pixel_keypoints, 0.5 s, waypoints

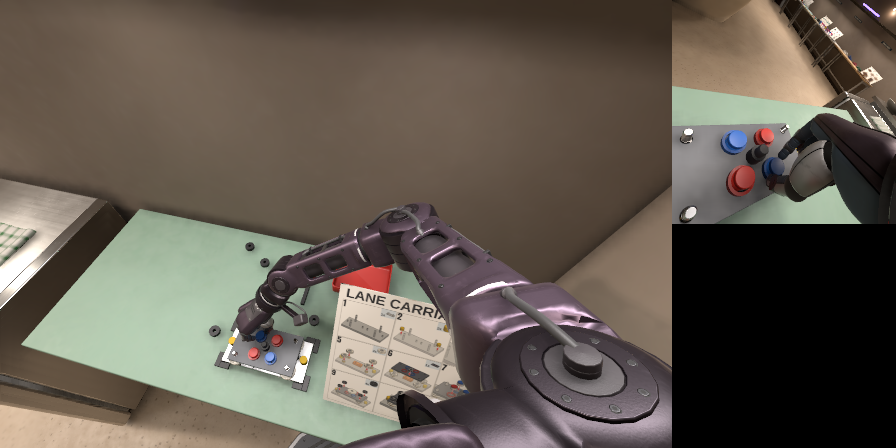R -176 254 691, 0 63 78, -89 35 -28, 12, tips 12 23 104, 13 56 105, 6 37 53, -8 35 47, -18 35 43. Base. Camera 759, 0 -62 -78

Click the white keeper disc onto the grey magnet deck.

R422593478446621488419638474t500478500i500521500m500499508r500499506l501496506 B500500500
